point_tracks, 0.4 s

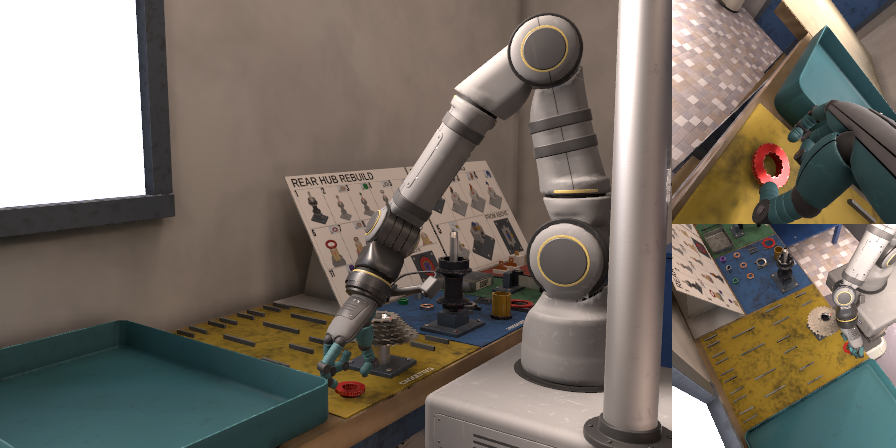R 17 212 891, 2 99 14, -70 11 -70, 31, tips 13 9 91, 13 69 92, 5 37 62. Camera 1147, -1 -99 -13
0: (346.9, 294.4, 0.875)
1: (361.0, 377.4, 0.909)
2: (334.6, 387.8, 0.873)
3: (0.013, 0.009, 0.091)
4: (0.013, 0.069, 0.092)
5: (0.005, 0.037, 0.062)

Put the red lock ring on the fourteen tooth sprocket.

0: (347.6, 305.4, 0.877)
1: (361.6, 387.7, 0.911)
2: (335.3, 398.5, 0.876)
3: (0.012, 0.010, 0.091)
